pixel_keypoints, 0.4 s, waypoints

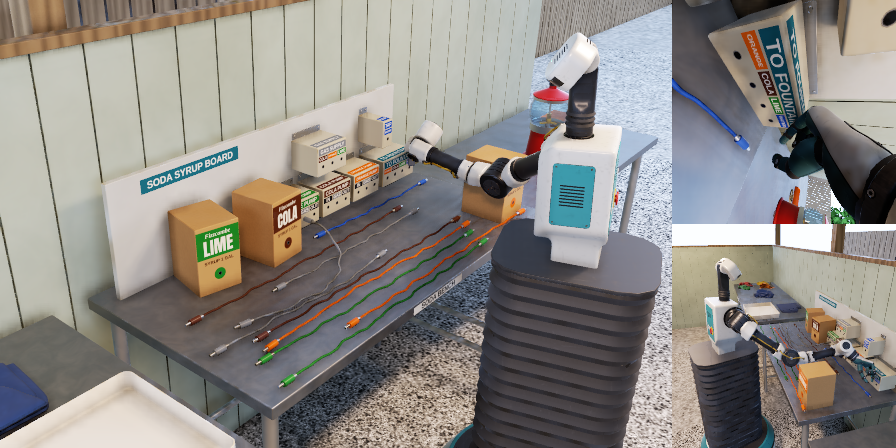R 304 -225 2626, 44 45 77, -72 -33 61, 8, tips 15 30 124, 15 64 126, 6 44 74, -10 40 66, -21 39 60. Base. Camera 1053, 1 -90 -44

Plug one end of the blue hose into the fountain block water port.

R570412515587440513579435515t500500501i500501500m500500501r500500500l501500499
